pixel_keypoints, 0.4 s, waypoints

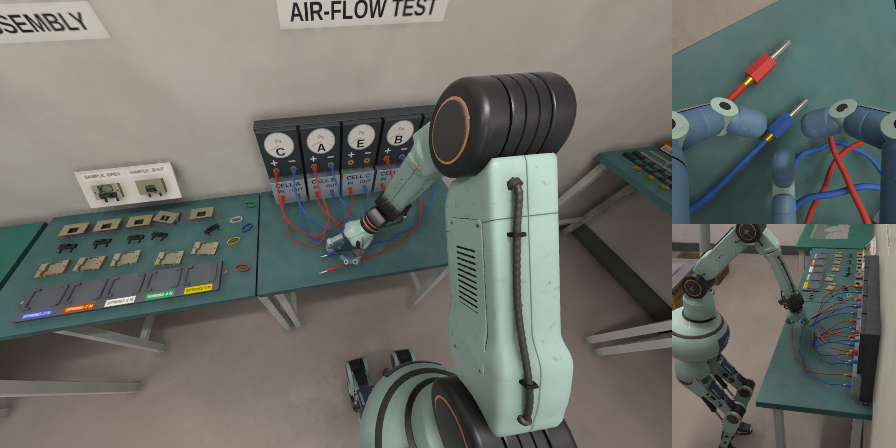R 2 93 729, -60 58 55, -59 -78 18, 27, tips 0 -22 133, 18 11 133, -19 10 133. Base. Head -10 54. Camera 693, 0 -59 -81

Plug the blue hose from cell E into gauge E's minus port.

R520507496505554492491529502t500488504i515508508m486508507 B500500500 E499499
